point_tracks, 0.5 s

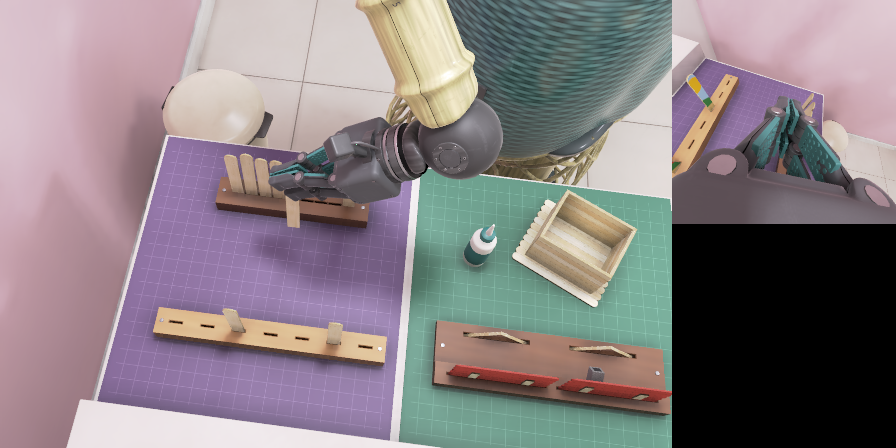R -55 -53 805, -80 16 57, 11 -91 41, 1. Camera 899, 3 -40 -91
0: (371.0, 160.1, 0.736)
1: (289.9, 188.4, 0.801)
2: (292.2, 173.6, 0.809)

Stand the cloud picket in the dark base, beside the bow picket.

0: (382.6, 130.4, 0.766)
1: (303.8, 159.1, 0.832)
2: (305.9, 145.8, 0.840)
